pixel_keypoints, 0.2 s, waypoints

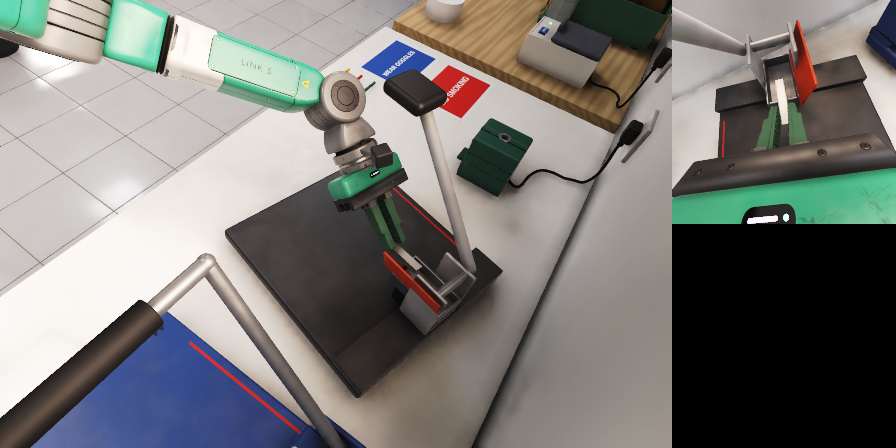R 88 23 696, 41 89 20, -76 45 -47, 12. Camera 676, 12 -61 -79

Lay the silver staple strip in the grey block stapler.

R541438480577538480565551482
